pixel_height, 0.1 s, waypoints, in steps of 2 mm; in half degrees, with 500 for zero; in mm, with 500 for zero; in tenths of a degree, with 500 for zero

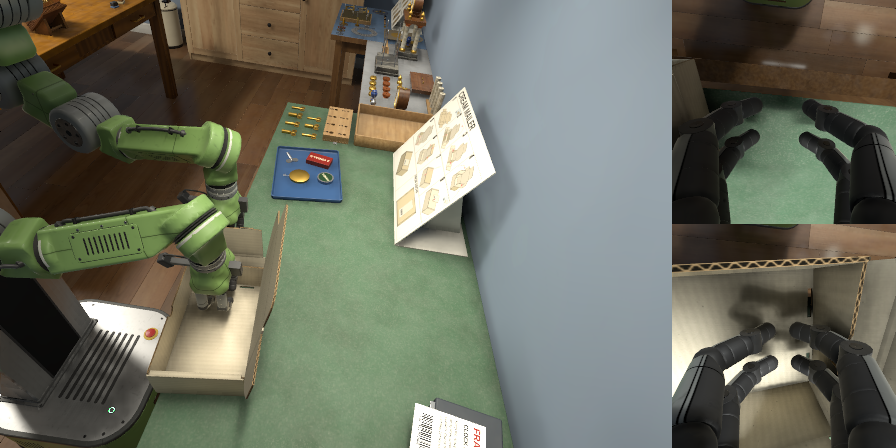R -159 643 423, 0 98 20, 2 -20 98, 12, tips 18 -15 147, 18 13 146, -18 15 147, -18 -14 147. L -172 638 558, 0 100 -1, 3 1 100, 36, tips 18 24 147, 18 -28 148, -18 -33 149, -18 24 146. Base. Camera 1495, 8 70 71, 99 -12 0

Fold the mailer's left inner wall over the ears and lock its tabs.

R221291426499500500502t500500500i500503501m500501500r500499500 L228244422500500500496t500501500i500504499m500509497r500501500 B500500500
